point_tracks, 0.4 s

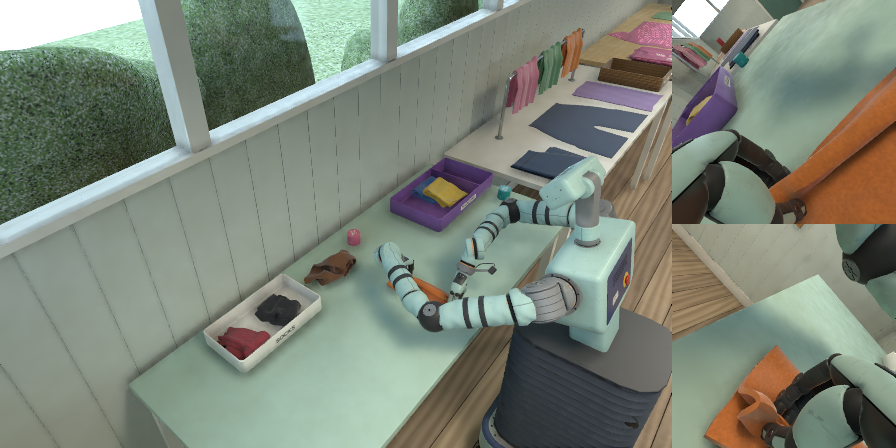R 413 275 1699, 1 83 56, -67 42 -61, 5, tips 14 33 103, 17 50 104, 4 50 104. L 259 194 1821, 8 78 63, -64 52 -57, 5, tips 14 -33 103, 17 -50 105, 3 -51 104. Base. Camera 1267, -5 -80 -59
0: (459.8, 276.2, 1.632)
1: (457.2, 301.1, 1.707)
2: (453.4, 304.9, 1.692)
3: (0.014, 0.033, 0.103)
4: (0.017, 0.050, 0.104)
5: (0.004, 0.050, 0.104)
10: (405.7, 251.7, 1.746)
11: (403.5, 277.8, 1.814)
12: (407.3, 273.8, 1.828)
13: (0.014, -0.033, 0.103)
14: (0.017, -0.050, 0.105)
15: (0.003, -0.051, 0.104)
base: (0.000, 0.000, 0.000)

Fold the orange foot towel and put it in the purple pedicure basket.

0: (459.7, 271.5, 1.615)
1: (456.7, 297.3, 1.688)
2: (453.6, 300.3, 1.676)
3: (0.015, 0.043, 0.099)
4: (0.017, 0.042, 0.101)
5: (0.004, 0.047, 0.103)
10: (404.7, 247.5, 1.728)
11: (402.9, 273.7, 1.797)
12: (405.9, 270.5, 1.808)
13: (0.015, -0.043, 0.099)
14: (0.017, -0.042, 0.102)
15: (0.003, -0.047, 0.103)
